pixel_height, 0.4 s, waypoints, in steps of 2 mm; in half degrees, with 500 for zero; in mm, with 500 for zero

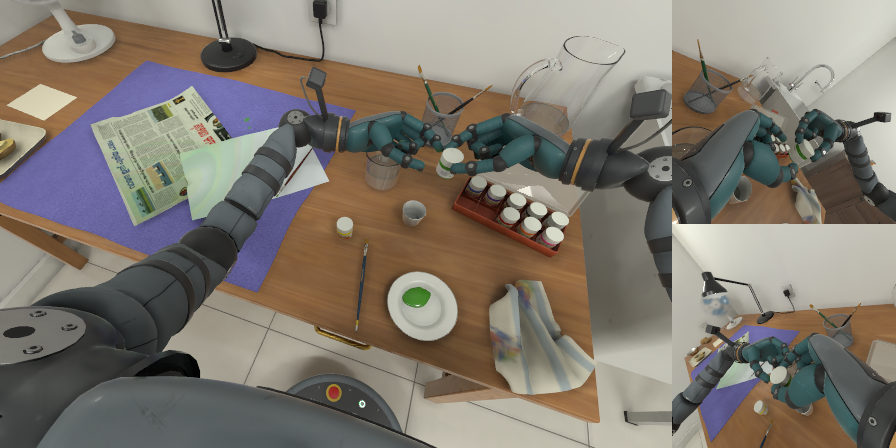R 181 336 327, -89 45 -2, -2 0 100, 15, tips 15 25 124, 16 67 126, 6 45 63, -10 43 56, -22 41 51. L 146 358 352, 72 9 -69, -69 0 -72, 23, tips 15 -21 124, 15 -74 125, 6 -44 74, -10 -40 66, -21 -39 59. Camera 1281, 0 85 52, 100 0 0

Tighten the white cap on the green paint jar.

R455156472500500500485t501516496i501486496m500500500r500500500l501499501 L438162460500500500502t500502500i500499500m500500501r500500501l500500500
